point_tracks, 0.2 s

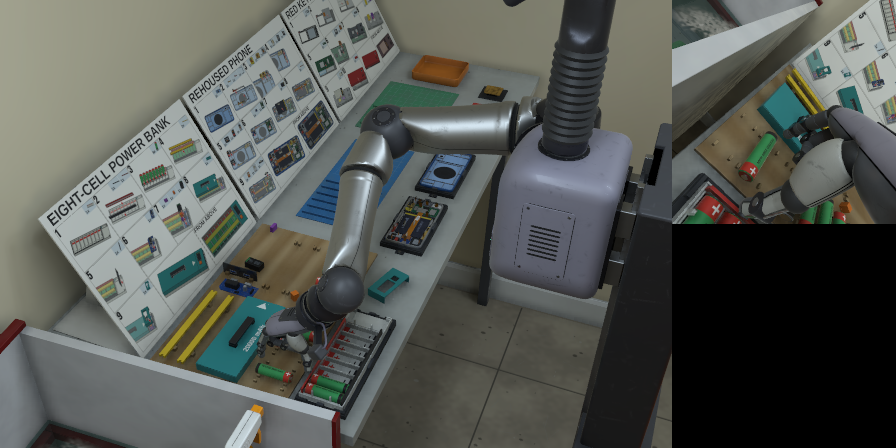R -84 222 1379, 1 79 61, -92 -23 32, 49, tips 13 -3 104, 13 82 106, 5 36 62, -8 34 55. Base. Camera 1065, -1 -79 -61
0: (279.6, 305.1, 1.305)
1: (302.7, 364.6, 1.368)
2: (264.8, 352.6, 1.390)
3: (0.013, -0.003, 0.104)
4: (0.013, 0.082, 0.106)
5: (0.005, 0.036, 0.062)
6: (-0.008, 0.034, 0.055)
base: (0.000, 0.000, 0.000)

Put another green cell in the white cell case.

0: (267.9, 307.0, 1.319)
1: (290.9, 366.1, 1.381)
2: (253.7, 354.0, 1.403)
3: (0.013, -0.002, 0.104)
6: (-0.008, 0.033, 0.055)
